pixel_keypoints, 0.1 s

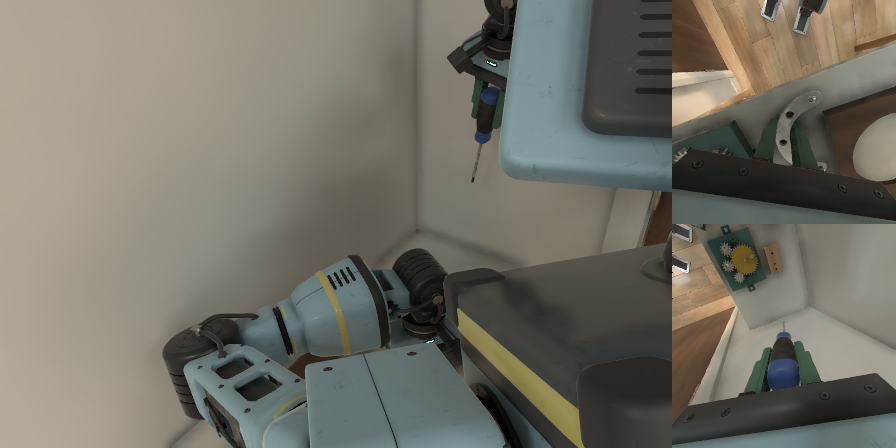R 248 -178 816, 5 64 77, -71 -52 48, 29. L 143 251 829, 10 82 56, -96 23 -17, 20. Base. Camera 695, -9 -82 -56

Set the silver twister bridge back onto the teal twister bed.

R665236500656339508644332491 L585648500580727502591722498 B500500500
